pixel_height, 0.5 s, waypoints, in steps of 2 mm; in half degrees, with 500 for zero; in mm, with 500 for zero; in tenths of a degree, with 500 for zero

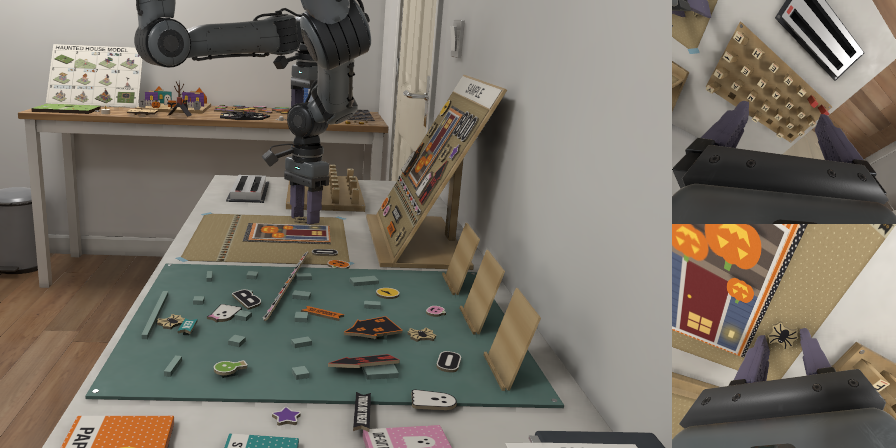R -50 401 1400, 0 100 0, -65 0 76, 45. L -60 222 1648, 0 100 0, -53 0 85, 94. Base. Camera 1214, 1 29 96, 100 -4 0

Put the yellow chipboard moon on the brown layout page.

R306207416500500500504 L307116496 B500500500
